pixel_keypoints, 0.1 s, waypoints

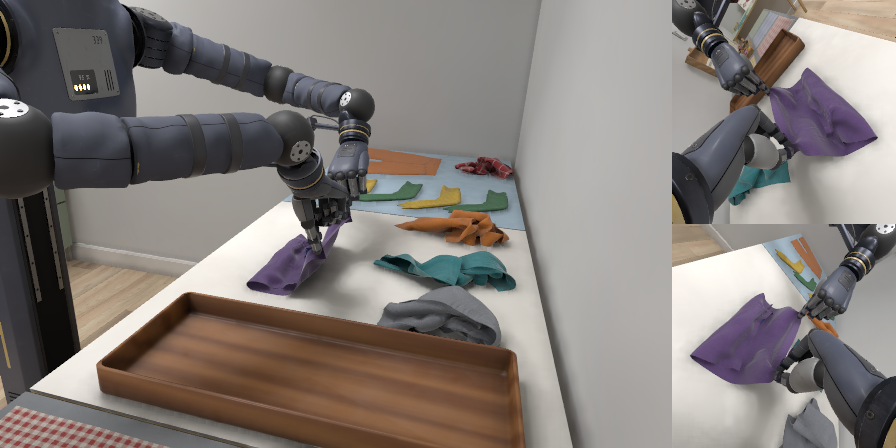R -29 32 820, 13 93 33, 24 -35 90, 0, tips 15 38 125, 17 51 125, 6 45 63, -10 43 56, -22 42 51. L 18 -24 977, 11 96 27, 31 -29 91, 0, tips 15 -39 124, 16 -52 126, 6 -45 63, -10 -43 56, -22 -42 51. Base. Camera 401, 4 -94 -34

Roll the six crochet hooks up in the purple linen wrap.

R447410506463518500467510505t502520492i504481492m500499501r500500499l500500500 L483379506497467503493471503t502482493i504520491m500501501r500500500l501501501 B500500500
